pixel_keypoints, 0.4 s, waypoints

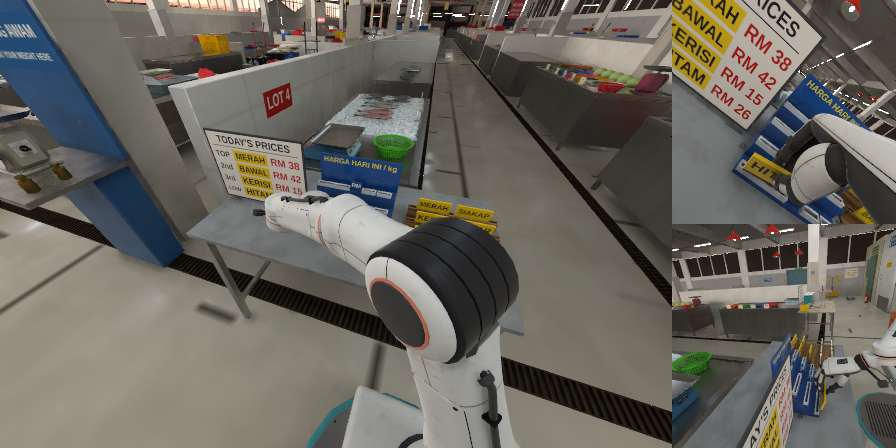R -67 -5 829, 15 54 83, 30 -83 48, 3, tips 21 53 176, 34 76 179, 9 78 178, -15 61 79, -31 59 72. Base. Head 20 42. Camera 637, 0 -75 -67

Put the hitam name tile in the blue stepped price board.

R474467509482498512483494505t503514495i498492497m499494497r500500500l501499500 B500500500 E499500
